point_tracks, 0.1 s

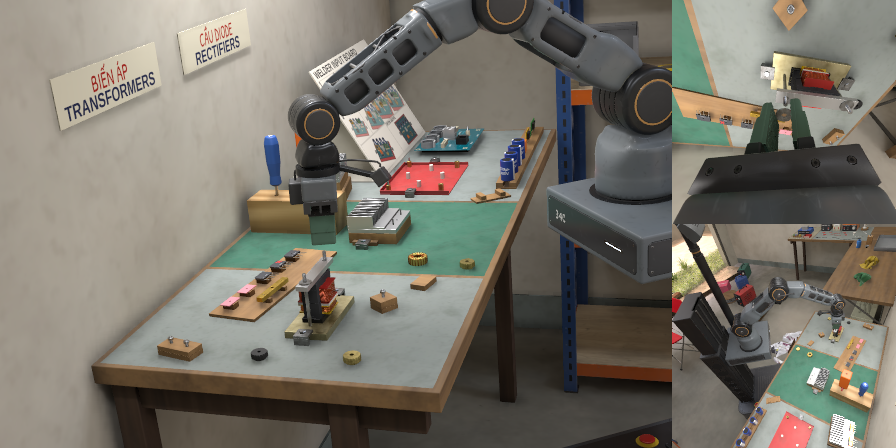R -20 16 1501, 8 94 33, 1 33 -94, 19. Base. Camera 644, -10 -94 -33
0: (316.3, 161.0, 1.462)
1: (322.4, 228.9, 1.520)
2: (322.5, 237.0, 1.483)
base: (0.000, 0.000, 0.000)

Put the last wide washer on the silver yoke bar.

0: (314.0, 168.7, 1.463)
1: (322.1, 236.6, 1.518)
2: (322.2, 243.6, 1.487)
